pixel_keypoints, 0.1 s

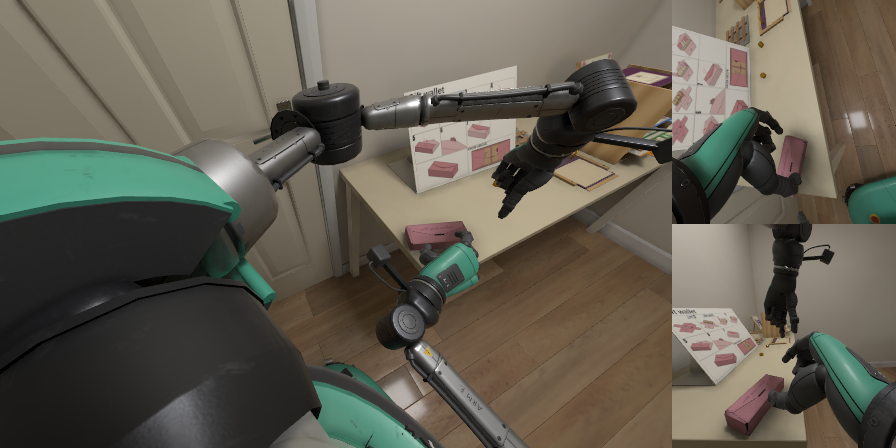R 220 37 460, 27 -27 92, 82 -44 -37, 32, tips 15 15 124, 15 79 126, 6 44 74, -9 40 66, -22 39 60. L 346 -36 456, -22 76 61, -61 38 -70, 45, tips 15 -6 121, 15 -88 122, 6 -43 74, -10 -40 66, -21 -39 60. Base. Head 45 45. Camera 516, -7 -65 -75

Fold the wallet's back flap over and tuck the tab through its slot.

done
